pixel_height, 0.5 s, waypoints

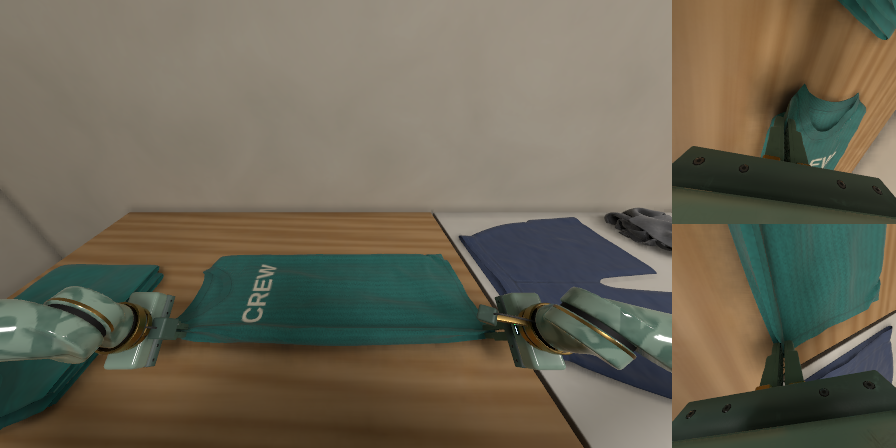R 318 445 263, 0 88 48, 0 -48 88, 4. L -319 443 263, 1 88 48, -1 -48 88, 4. Base. Head 0 34. Camera 476, 0 56 83, 100 0 0

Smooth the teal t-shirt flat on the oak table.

R489332023502500500501 L179332026502500500496 B499500500
